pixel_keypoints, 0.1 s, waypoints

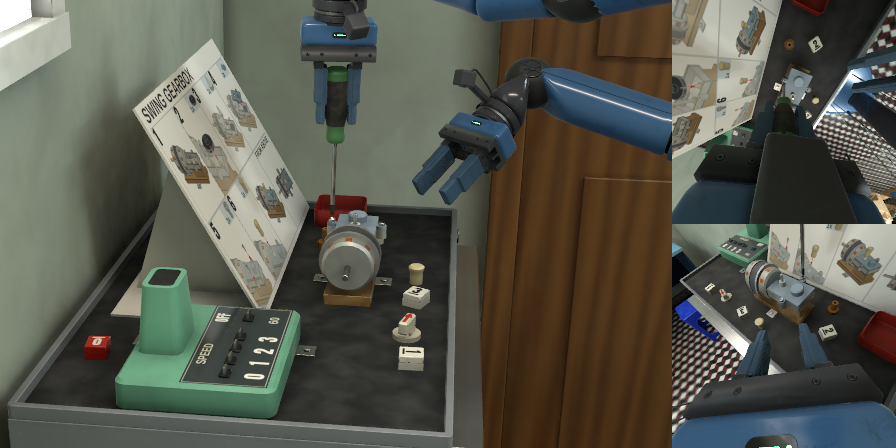R 139 -51 1560, -65 69 -32, -65 -28 71, 42. L 0 -145 1464, -3 93 36, 100 1 7, 30. Base. Camera 596, 2 -94 -35

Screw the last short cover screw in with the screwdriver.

R650358499615453500583436500 L502197499507333500492334498
